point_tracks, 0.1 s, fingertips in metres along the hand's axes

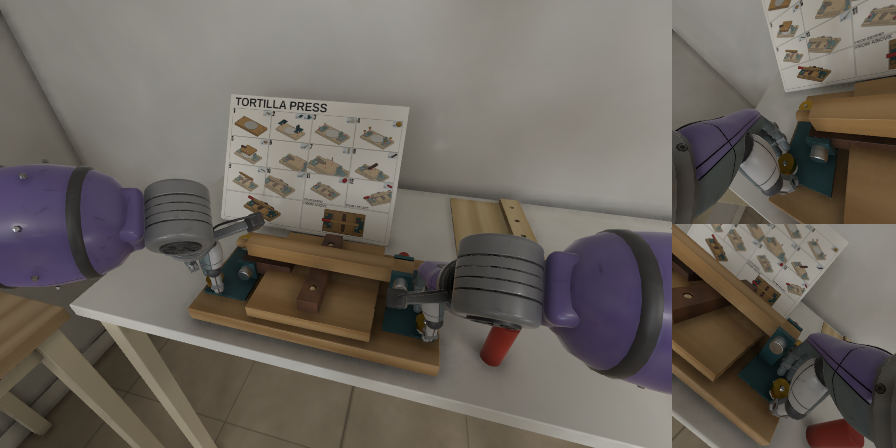R 136 144 463, 0 81 59, 12 -59 80, 36, tips 15 20 124, 24 71 125, 7 72 125, -10 40 64. L -212 92 534, 0 81 59, 50 51 -70, 37, tips 15 -21 124, 23 -73 125, 6 -72 125, -10 -40 64. Base. Camera 446, 0 -81 -59
0: (440.6, 259.7, 0.392)
1: (426.9, 334.0, 0.441)
2: (422.6, 303.1, 0.486)
3 thumb: (0.015, 0.020, 0.124)
4 index: (0.024, 0.071, 0.125)
5 middle: (0.007, 0.072, 0.125)
6 ring: (-0.010, 0.040, 0.064)
10: (194.8, 220.0, 0.463)
11: (217.5, 286.1, 0.514)
12: (210.4, 265.7, 0.553)
13 thumb: (0.015, -0.021, 0.124)
14 index: (0.023, -0.073, 0.125)
15 middle: (0.006, -0.072, 0.125)
16 ring: (-0.010, -0.040, 0.064)
base: (0.000, 0.000, 0.000)

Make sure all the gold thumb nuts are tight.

0: (440.6, 259.6, 0.392)
1: (426.5, 332.6, 0.442)
2: (422.5, 304.1, 0.484)
3 thumb: (0.015, 0.024, 0.124)
4 index: (0.024, 0.068, 0.125)
5 middle: (0.006, 0.069, 0.125)
6 ring: (-0.010, 0.040, 0.067)
10: (195.3, 220.0, 0.463)
11: (217.4, 285.6, 0.515)
12: (210.9, 266.4, 0.552)
13 thumb: (0.015, -0.024, 0.124)
14 index: (0.023, -0.071, 0.125)
15 middle: (0.006, -0.070, 0.125)
16 ring: (-0.010, -0.040, 0.066)
